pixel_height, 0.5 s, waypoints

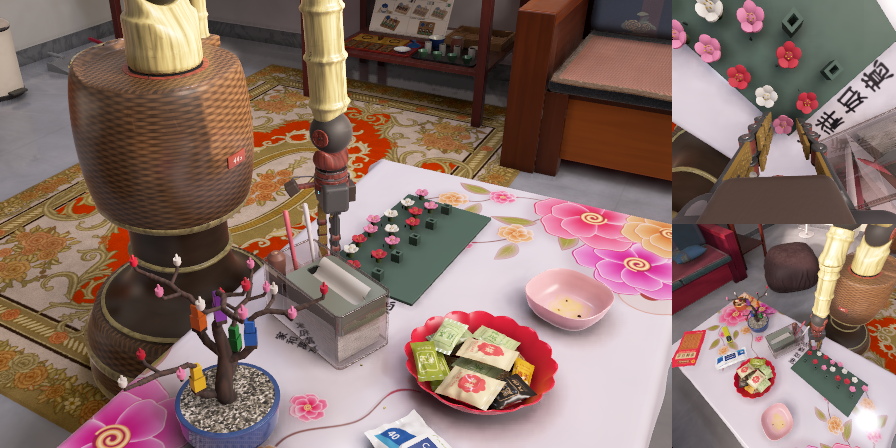R -17 817 1247, -1 100 0, 24 0 -97, 39. Base. Camera 855, -1 51 86, 100 1 0

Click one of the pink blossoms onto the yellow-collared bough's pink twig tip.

R331253037500500500485 B500500500
